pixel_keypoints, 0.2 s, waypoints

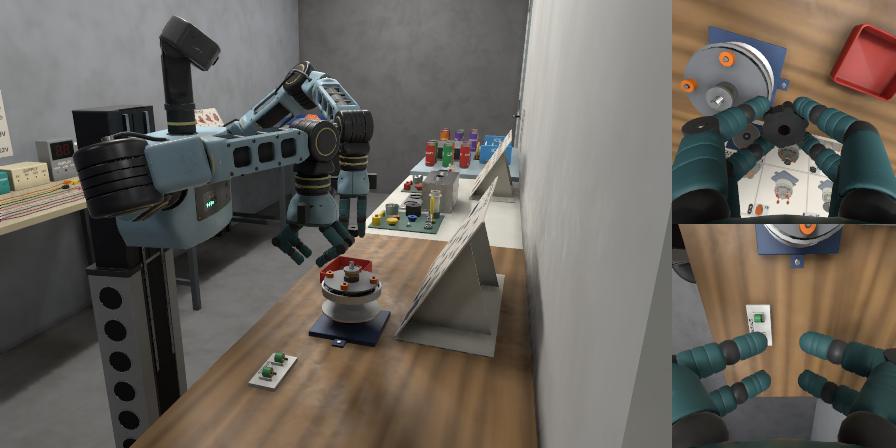R -39 74 867, 0 96 28, 95 10 -31, 22, tips 19 -19 109, 19 19 109, -19 19 109, -19 -19 109. L 38 12 1070, 1 96 29, 8 -29 95, 18, tips 19 15 129, 19 -19 131, -19 -14 129, -19 20 130. Base. Camera 517, 0 -96 -30

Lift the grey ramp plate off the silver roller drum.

R499454586490544583510547585t500500500i500500500m500500500r500500500 L517414576517487566517492582t500498499i500512496m500504499r500487496 B500500500
